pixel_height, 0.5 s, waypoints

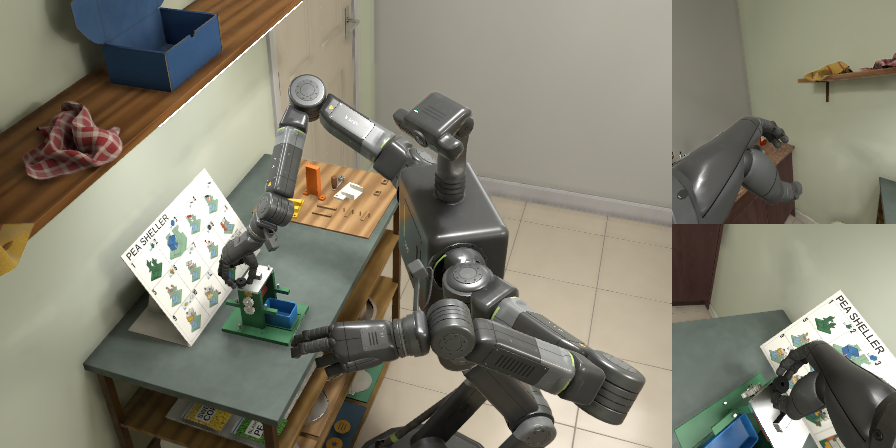R -280 1216 1415, 0 100 1, -99 0 -15, 25, tips 15 27 124, 24 66 125, 6 67 126, -10 42 57, -22 41 52. L -61 875 848, -67 65 35, 73 50 47, 61, tips 15 -8 124, 24 -85 125, 6 -85 125, -10 -40 66, -21 -39 59. Base. Camera 1382, -2 59 80, 100 3 0

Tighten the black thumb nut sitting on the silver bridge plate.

R241280166500424499502t500500500i500500500m500501500r500498508l501498506 L316346508500500500501t500500500i500500500m500500500r500500500l500500500 B500500500
